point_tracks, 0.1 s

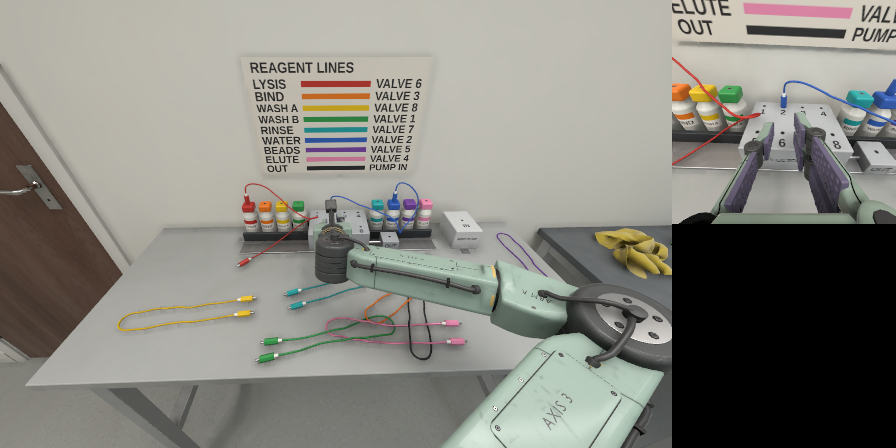R -11 -3 680, -3 -26 97, 100 -5 2, 25. Base. Head 6 36. Camera 1364, 0 -81 -58
0: (331.8, 235.6, 0.564)
1: (322.7, 222.5, 0.680)
2: (339.2, 221.6, 0.681)
base: (0.000, 0.000, 0.000)
head: (0.100, 0.621)

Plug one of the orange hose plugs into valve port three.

0: (331.4, 236.0, 0.503)
1: (317.9, 232.0, 0.623)
2: (344.0, 230.9, 0.624)
head: (0.099, 0.623)
